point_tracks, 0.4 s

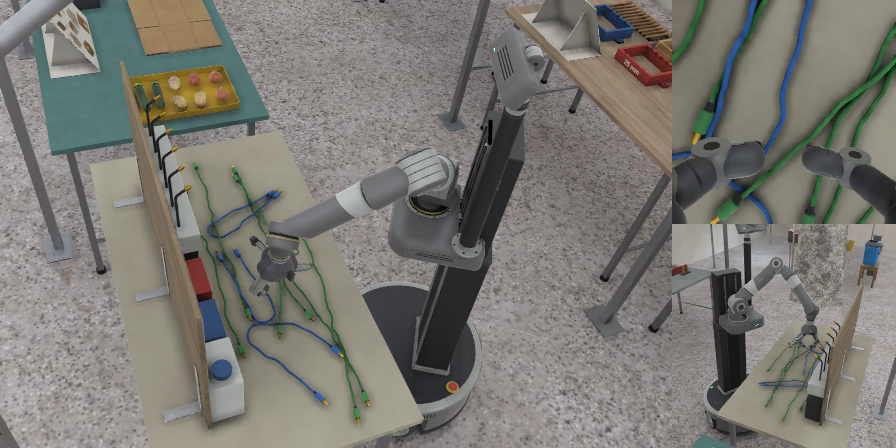R -189 177 1968, -19 53 83, 69 -53 50, 27, tips 0 -26 158, 30 125 157, 0 24 160, -30 123 159. Base. Camera 2454, 9 -68 -73
0: (275.5, 263.7, 1.868)
1: (264.6, 287.8, 1.956)
2: (276.4, 278.7, 1.979)
3: (0.000, -0.026, 0.158)
4: (0.030, 0.125, 0.157)
5: (0.000, 0.024, 0.160)
6: (-0.030, 0.123, 0.159)
base: (0.000, 0.000, 0.000)

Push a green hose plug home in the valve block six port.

0: (272.0, 265.6, 1.883)
1: (262.0, 289.0, 1.972)
2: (275.2, 281.6, 1.992)
4: (0.030, 0.124, 0.157)
5: (0.000, 0.024, 0.161)
6: (-0.030, 0.125, 0.157)
